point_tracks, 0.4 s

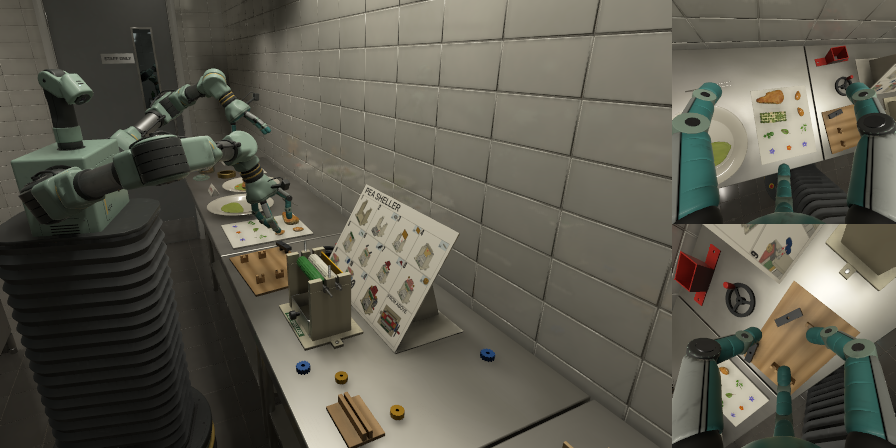R -168 -6 1220, 36 80 48, -76 55 -35, 58, tips 0 -37 147, 32 19 147, -32 18 147. L -292 -321 1567, 59 76 28, 60 -17 -78, 142, tips 0 82 147, 71 -41 147, -71 -41 147. Base. Camera 618, -2 -93 -37
0: (258.2, 185.9, 1.162)
1: (287.6, 213.7, 1.233)
2: (265.8, 228.5, 1.206)
3: (0.000, -0.037, 0.147)
4: (0.032, 0.019, 0.147)
5: (-0.032, 0.018, 0.147)
10: (234.9, 109.2, 1.534)
11: (266.4, 128.8, 1.504)
12: (246.5, 143.4, 1.631)
13: (0.000, 0.082, 0.147)
14: (0.071, -0.041, 0.147)
15: (-0.071, -0.041, 0.147)
base: (0.000, 0.000, 0.000)

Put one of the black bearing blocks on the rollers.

0: (271.4, 189.5, 1.296)
1: (289.4, 220.5, 1.365)
2: (268.4, 229.2, 1.326)
5: (-0.031, 0.018, 0.147)
10: (234.9, 109.2, 1.534)
11: (266.4, 128.8, 1.504)
12: (246.5, 143.3, 1.631)
